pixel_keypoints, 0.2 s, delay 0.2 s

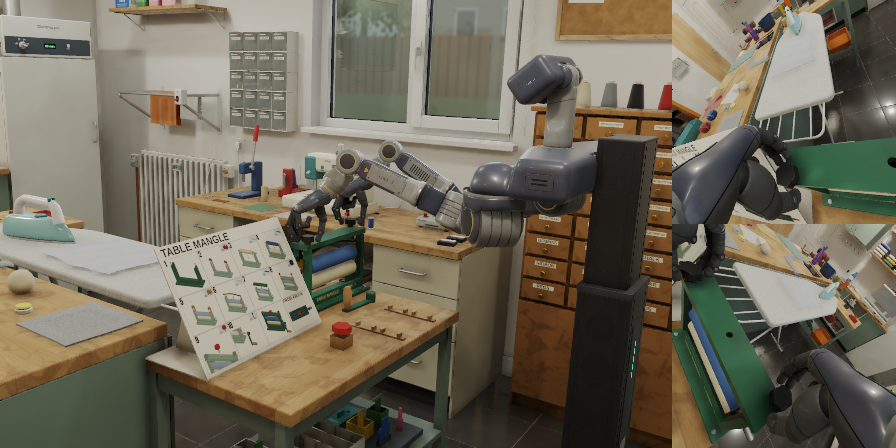R 44 -12 2018, -1 97 23, -99 -4 10, 39, tips 15 19 124, 24 73 125, 6 74 125, -9 40 64, -21 39 58. L -76 34 1799, -2 98 22, 99 4 -11, 39, tips 15 -20 124, 24 -74 125, 6 -73 125, -10 -40 65, -21 -39 59. Base. Camera 644, 3 -97 -22

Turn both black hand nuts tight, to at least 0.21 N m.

R514434501520492507506494494t500500500i500501500m500499500r500499501l500500502 L471452500482516509459519491t500500500i500500500m500500500r500500501l500500500 B500500500
